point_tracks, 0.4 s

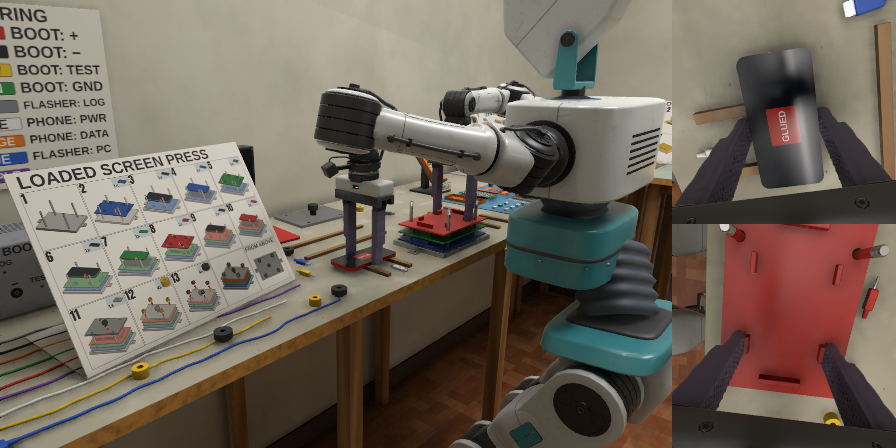R 285 -28 1226, 1 96 29, -70 -20 69, 79. L 60 65 1080, 2 96 28, -67 -20 72, 68. Base. Camera 390, -1 -96 -28
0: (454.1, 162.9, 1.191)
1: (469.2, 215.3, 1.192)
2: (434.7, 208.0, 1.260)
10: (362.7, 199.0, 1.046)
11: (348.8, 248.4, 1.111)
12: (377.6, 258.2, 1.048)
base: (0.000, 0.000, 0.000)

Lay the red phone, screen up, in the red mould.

0: (454.3, 163.2, 1.192)
1: (471.5, 216.1, 1.188)
2: (432.7, 207.9, 1.264)
10: (362.8, 199.0, 1.046)
11: (350.0, 248.8, 1.108)
12: (376.2, 257.8, 1.051)
